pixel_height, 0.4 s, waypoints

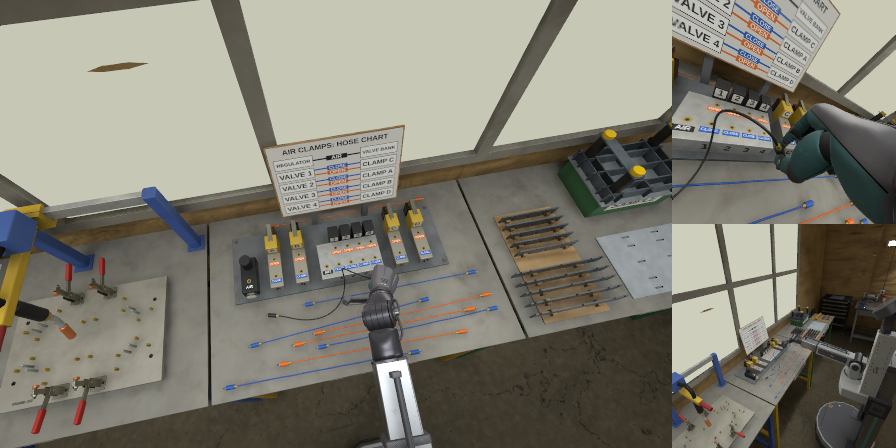R 101 997 331, -4 98 20, 31 -17 93, 0, tips 12 40 121, 18 62 122, 7 33 70, -8 29 64, -17 31 56. Base. Camera 1165, -2 88 47, 100 2 0

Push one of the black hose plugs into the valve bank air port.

R346275167507513533500t506519492i502481494m500500500r500500499l500500501 B500500500
